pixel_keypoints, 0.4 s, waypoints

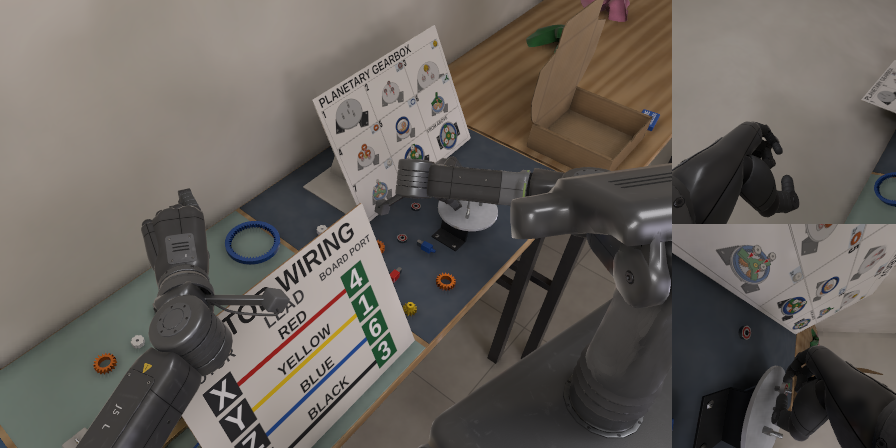R 264 -57 1300, 69 48 54, -6 -71 70, 8, tips 17 30 107, 18 63 109, 6 45 65, -10 42 58, -22 42 52. L -209 12 843, -27 -3 96, 12 99 6, 19, tips 16 -23 106, 17 -71 108, 6 -43 74, -10 -40 66, -21 -39 60. Base. Camera 958, 0 -70 -72

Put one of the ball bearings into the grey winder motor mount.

R585421505620469507617459503t500504498i501493496m500500498r499500500l500500500 L354517501t500501501i500500500m500500500r500500500l500500500 B500500500
